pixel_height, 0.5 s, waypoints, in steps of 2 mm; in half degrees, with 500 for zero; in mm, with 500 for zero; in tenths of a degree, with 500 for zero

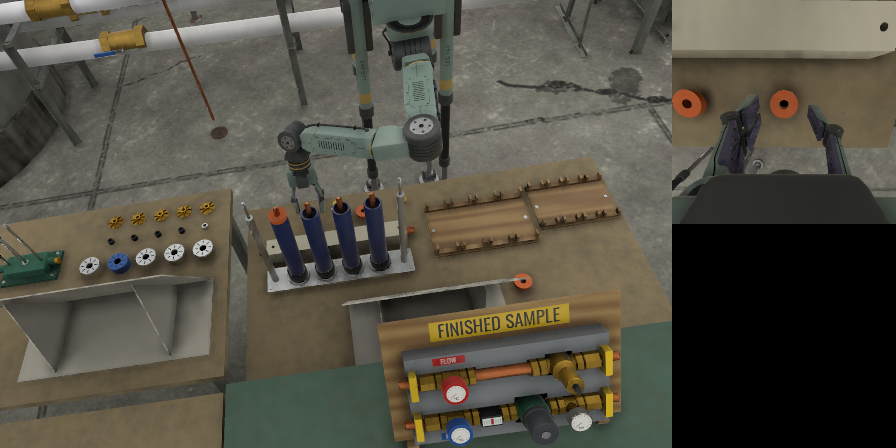R -250 1249 1021, 2 97 -24, -100 0 -9, 62. Base. Camera 2007, -11 79 60, 99 13 0

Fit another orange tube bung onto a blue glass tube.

R311215354500500500500 B500500500
